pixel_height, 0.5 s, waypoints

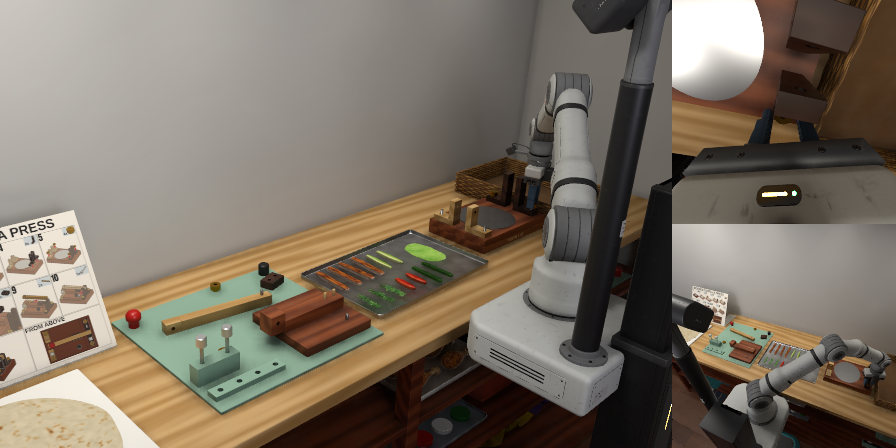R 617 806 2081, 0 100 0, 48 0 88, 33. Base. Camera 890, 2 40 92, 100 -4 0

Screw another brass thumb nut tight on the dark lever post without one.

R532201084500371499500 B500500500
